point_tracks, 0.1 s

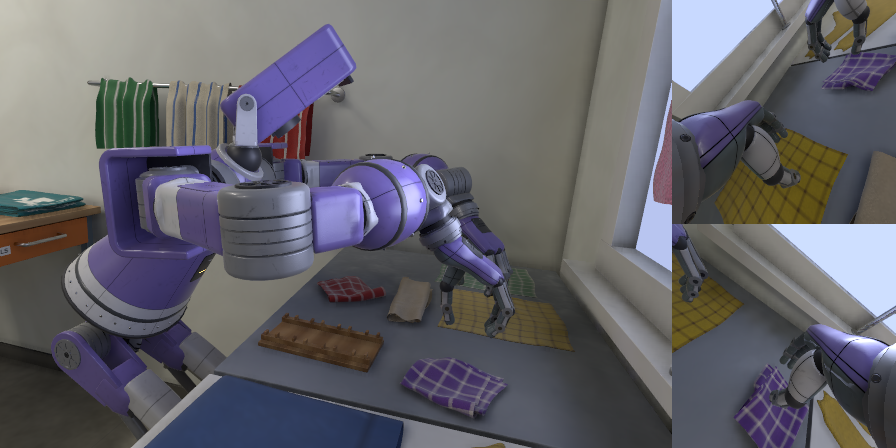R 212 152 686, -7 98 21, 96 12 -26, 45, tips 15 17 124, 21 77 125, 4 77 125, -13 78 121. L 287 125 893, -6 98 21, -59 -20 78, 55, tips 15 -11 124, 22 -82 125, 4 -82 125, -12 -82 122. Base. Camera 1157, 6 -98 -21
0: (479.4, 246.2, 0.661)
1: (447.9, 315.5, 0.694)
2: (490.4, 322.8, 0.678)
3: (0.015, 0.017, 0.124)
4: (0.021, 0.077, 0.125)
5: (0.004, 0.077, 0.125)
6: (-0.013, 0.078, 0.121)
10: (481.8, 226.7, 0.868)
11: (459.3, 277.8, 0.922)
12: (490.0, 289.2, 0.863)
13: (0.015, -0.011, 0.124)
14: (0.022, -0.082, 0.125)
15: (0.004, -0.082, 0.125)
16: (-0.012, -0.082, 0.122)
base: (0.000, 0.000, 0.000)

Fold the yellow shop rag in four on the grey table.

0: (487.8, 244.0, 0.694)
1: (457.7, 310.3, 0.728)
2: (498.5, 317.0, 0.711)
10: (486.9, 225.6, 0.896)
11: (463.4, 275.6, 0.947)
12: (496.4, 285.7, 0.895)
13: (0.015, -0.012, 0.124)
16: (-0.012, -0.083, 0.122)
